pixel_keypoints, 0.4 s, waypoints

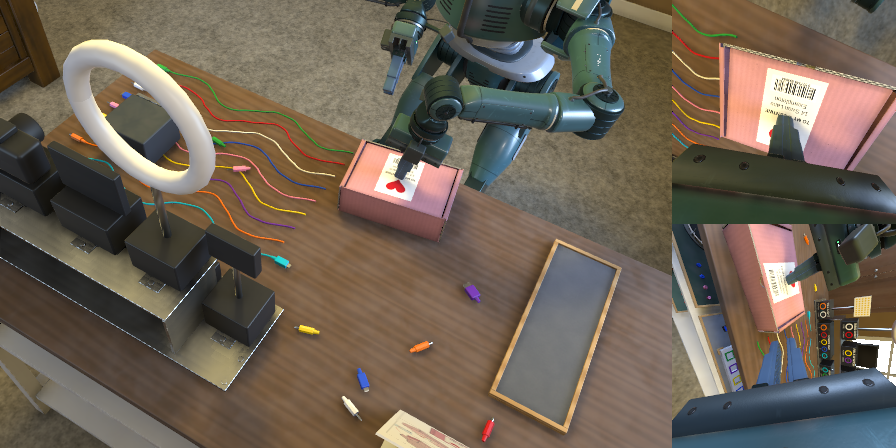R 111 -285 1309, -32 95 -3, -15 -8 -99, 10. L 130 -104 1251, -26 54 80, 90 43 0, 0. Base. Camera 1007, 6 -61 -79

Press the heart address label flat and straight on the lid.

R570215500552298500551292500 L588355517572417515563411515 B500500500
